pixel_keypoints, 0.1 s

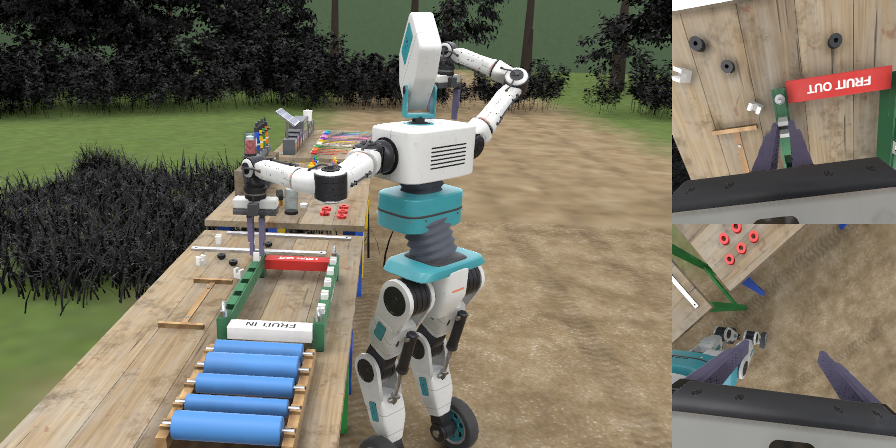R 427 -424 2397, -1 96 29, 77 -18 61, 128. L -239 81 1822, -1 96 29, 100 4 -7, 17. Base. Camera 721, 1 -96 -29

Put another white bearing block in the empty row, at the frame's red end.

L420484501424541501418540500 B500500500
